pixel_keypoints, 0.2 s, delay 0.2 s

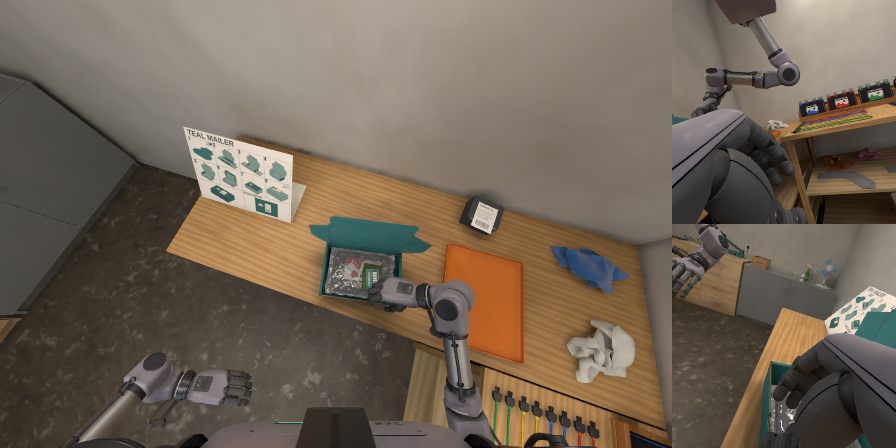R 133 246 679, -29 56 78, -88 -47 1, 31, tips 15 23 124, 22 69 126, 5 70 125, -13 70 122, -33 71 109. L -273 499 639, 56 60 58, -83 35 44, 30, tips 15 -24 124, 23 -70 125, 5 -69 125, -13 -69 122, -33 -71 109. Base. Head 0 69. Camera 1685, 0 -36 -93

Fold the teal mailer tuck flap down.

R563600500549624500536614500t500501500i500500500m500499500r500500500l500499500 L366749500t500500500i500500500m500500500r500500500l500500500 B552475460 E500500
